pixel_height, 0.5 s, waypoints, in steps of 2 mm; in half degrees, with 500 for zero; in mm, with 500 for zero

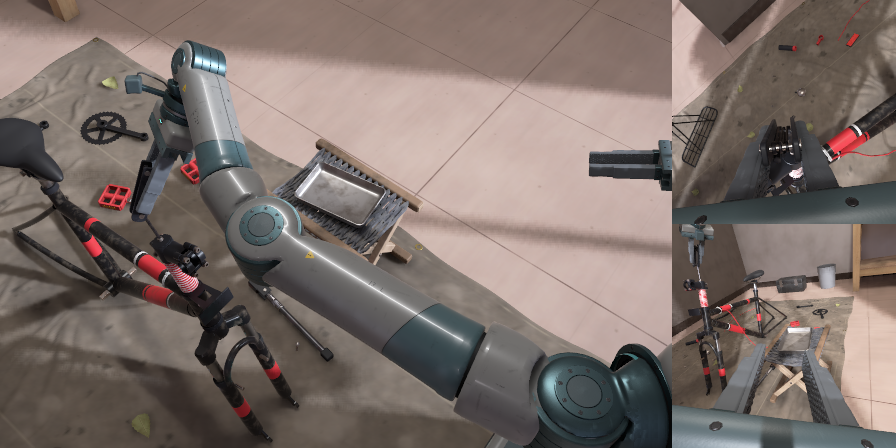R 534 1010 877, -94 26 23, 31 33 89, 45. L -329 908 700, -45 78 -43, -38 27 88, 28. Camera 1596, 1 81 58, 100 -1 0

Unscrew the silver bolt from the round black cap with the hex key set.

R594163293 L138198349515552491472
